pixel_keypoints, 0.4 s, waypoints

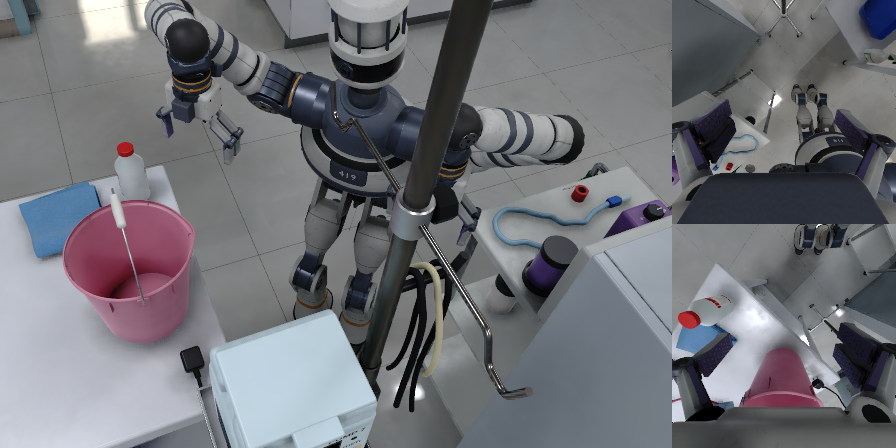R -252 -146 1156, -8 61 78, 93 34 -17, 120. L 158 -1 1086, -8 61 78, -93 -34 16, 120. Camera 1966, 8 -61 -78

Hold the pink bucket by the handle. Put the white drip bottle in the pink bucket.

R345296519323363509375390513 L591425496538477488607515501
